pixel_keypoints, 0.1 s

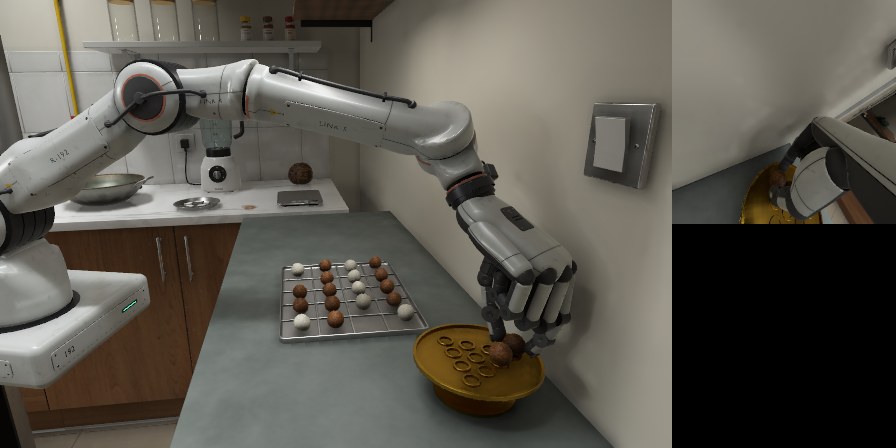R 246 153 580, -3 97 25, 66 21 -72, 14, tips 21 41 176, 22 89 178, 9 63 92, -14 59 82, -31 59 74. Base. Camera 397, -2 -96 -29

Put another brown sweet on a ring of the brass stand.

R691542500666658502693675497t500498500i500502500m500500500r500499500l501500500 B500500500
